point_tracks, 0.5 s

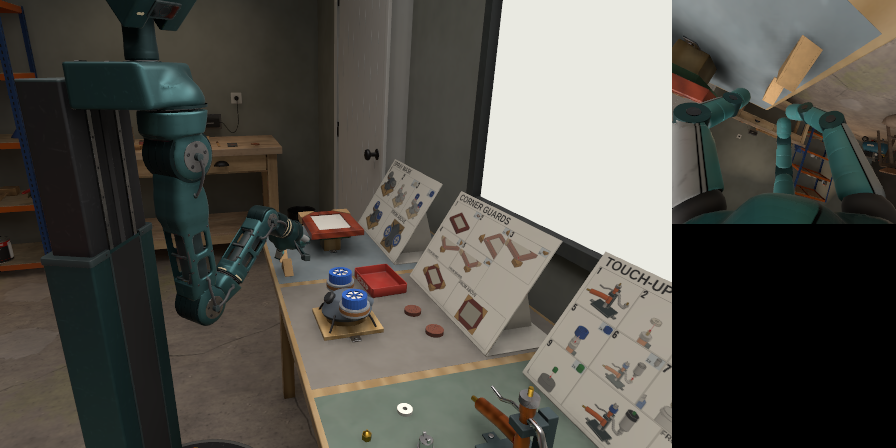R -164 75 1384, -18 41 89, -97 9 -24, 34, tips 0 -52 153, 10 6 152, -10 6 153. Base. Camera 609, 0 -94 -33
0: (285.3, 232.2, 1.277)
1: (290.7, 246.5, 1.390)
2: (273.3, 248.2, 1.378)
3: (0.000, -0.052, 0.153)
4: (0.010, 0.006, 0.152)
5: (-0.010, 0.006, 0.153)
base: (0.000, 0.000, 0.000)

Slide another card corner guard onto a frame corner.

0: (282.8, 237.3, 1.278)
1: (288.1, 250.8, 1.392)
2: (270.7, 252.5, 1.379)
3: (0.000, -0.053, 0.153)
4: (0.009, 0.005, 0.153)
